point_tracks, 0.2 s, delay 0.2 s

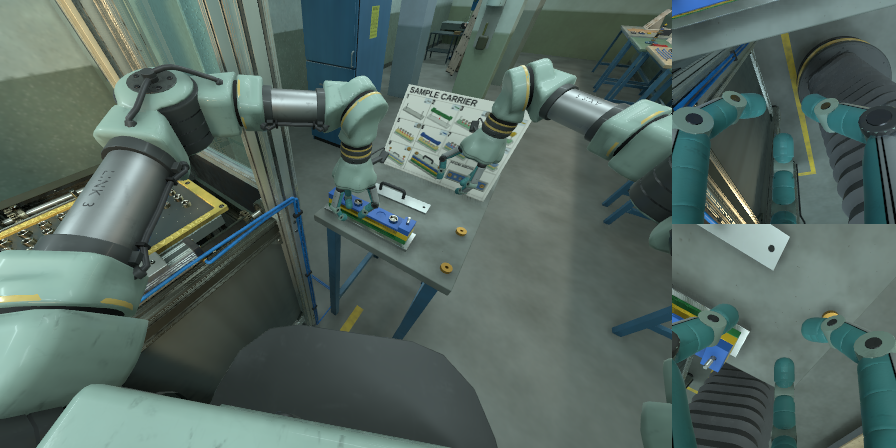R 330 -111 607, -11 61 78, 79 53 -30, 48, tips 0 -47 147, 21 12 147, -21 13 146. L 38 -32 550, 0 68 74, 94 25 -23, 33, tips 0 24 146, 21 -12 147, -21 -12 146. Base. Head 8 47. Camera 532, 0 -68 -74
0: (484.8, 142.6, 0.513)
1: (444.8, 176.3, 0.617)
2: (468.8, 188.2, 0.597)
3: (0.000, -0.047, 0.147)
4: (0.021, 0.012, 0.147)
5: (-0.021, 0.013, 0.146)
10: (353.6, 168.1, 0.461)
11: (361.0, 212.5, 0.544)
12: (340.4, 207.4, 0.556)
13: (0.000, 0.024, 0.146)
14: (0.021, -0.012, 0.147)
15: (-0.021, -0.012, 0.146)
base: (0.000, 0.000, 0.000)
head: (0.140, 0.821)

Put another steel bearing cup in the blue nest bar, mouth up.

0: (484.8, 142.6, 0.513)
1: (444.8, 176.3, 0.617)
2: (468.9, 188.3, 0.597)
4: (0.021, 0.013, 0.146)
10: (292.2, 190.9, 0.393)
11: (312.4, 234.7, 0.481)
12: (287.9, 234.9, 0.481)
head: (0.138, 0.821)
